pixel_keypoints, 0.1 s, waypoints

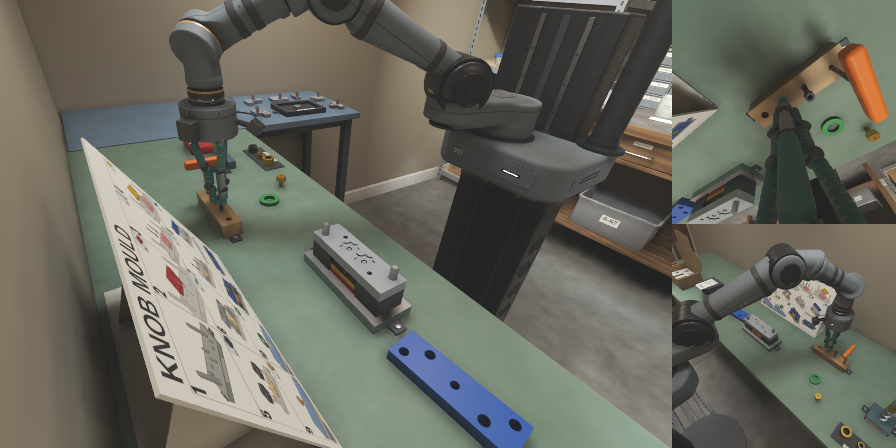R -249 -59 742, -7 83 55, -65 -46 61, 11. Base. Camera 1266, 7 -83 -55

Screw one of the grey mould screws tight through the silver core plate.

R376343458385431466381426458 B500500500
